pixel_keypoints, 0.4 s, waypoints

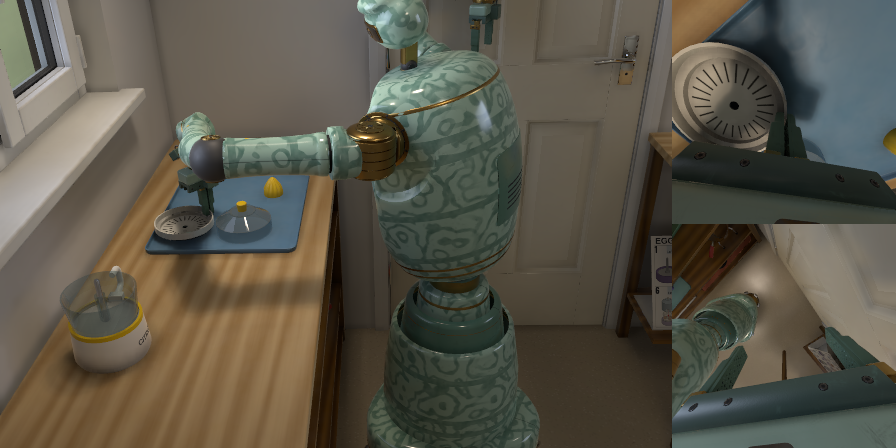R 409 -501 1961, 5 87 49, 47 -45 76, 110. L -321 -37 1752, 5 87 50, 74 -36 57, 3. Base. Camera 1651, -5 -87 -49

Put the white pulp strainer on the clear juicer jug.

R646168500636242500650224500 L360366474372431476361437473 B500500500
